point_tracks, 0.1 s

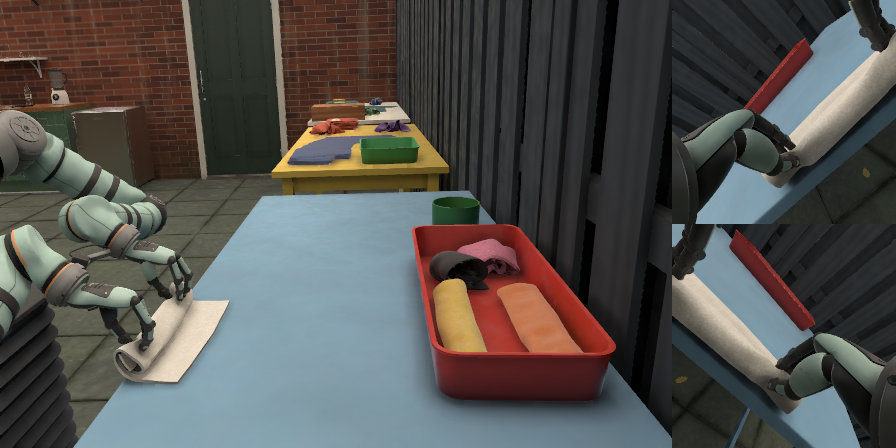R -294 176 800, 31 92 26, 95 -28 -14, 7, tips 14 28 105, 18 47 106, 4 48 105. L -287 127 962, 32 91 27, -95 29 13, 7, tips 13 -28 105, 18 -47 106, 3 -48 105. Base. Camera 425, -4 -96 -29
0: (103.4, 269.4, 0.769)
1: (129.4, 343.7, 0.801)
2: (145.4, 339.1, 0.798)
3: (0.014, 0.028, 0.105)
4: (0.018, 0.047, 0.106)
5: (0.004, 0.048, 0.105)
10: (147.0, 233.4, 0.930)
11: (167.8, 296.1, 0.964)
12: (181.4, 292.0, 0.960)
13: (0.013, -0.028, 0.105)
14: (0.018, -0.047, 0.106)
15: (0.003, -0.048, 0.105)
base: (0.000, 0.000, 0.000)

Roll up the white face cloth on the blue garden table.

0: (117.9, 264.9, 0.765)
1: (135.2, 340.4, 0.799)
2: (147.9, 338.5, 0.797)
3: (0.013, 0.041, 0.100)
4: (0.018, 0.039, 0.103)
5: (0.004, 0.046, 0.104)
10: (159.5, 229.1, 0.926)
11: (172.7, 293.0, 0.961)
12: (183.4, 291.3, 0.959)
13: (0.014, -0.041, 0.101)
14: (0.017, -0.037, 0.103)
15: (0.003, -0.045, 0.104)
